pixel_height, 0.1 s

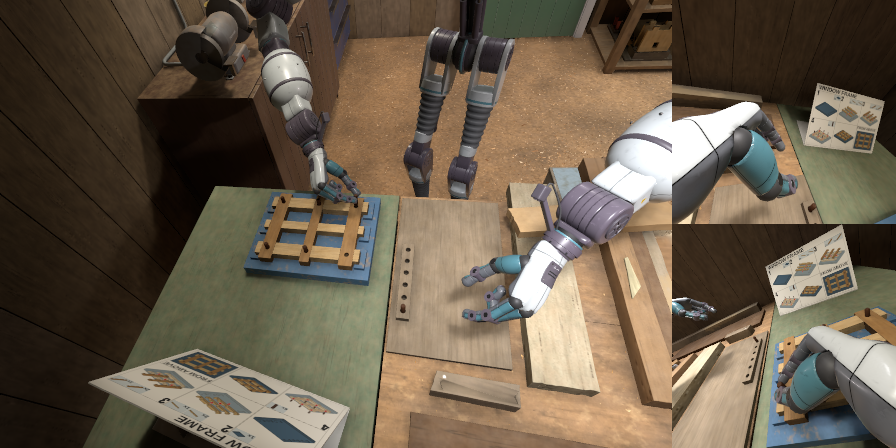R -59 788 694, 76 57 -31, -43 8 -90, 0, tips 21 43 153, 25 70 155, 8 56 79. L 172 671 307, -72 68 15, 19 -2 98, 28, tips 22 -24 153, 22 -92 155, 9 -55 93. Camera 892, -11 79 60, 99 13 0

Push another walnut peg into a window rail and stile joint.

R351195103501500500500t501510497i501490497m500499501 L470296222500500500501t500500500i500500500m500500500
